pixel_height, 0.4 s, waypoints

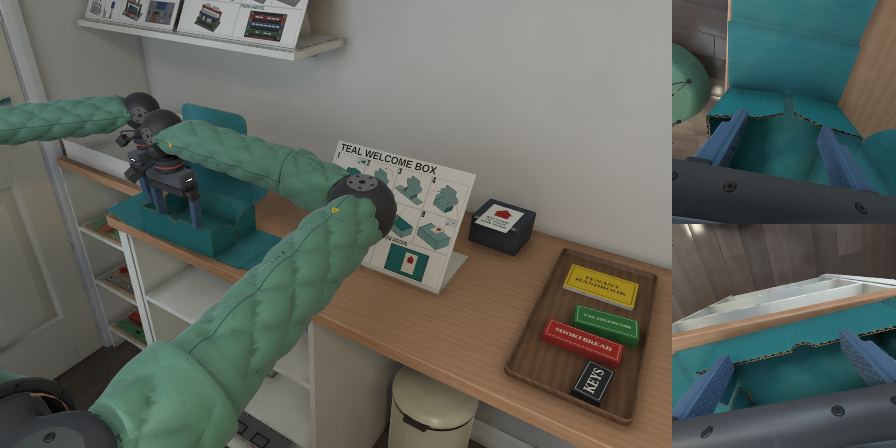R -363 573 1002, 0 100 0, -84 0 54, 110. L -439 576 1134, 10 99 -4, 56 -2 83, 72. Base. Camera 661, 0 51 86, 100 -1 0

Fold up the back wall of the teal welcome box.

R179220073500501500500 L162193078498500501501 B500500500
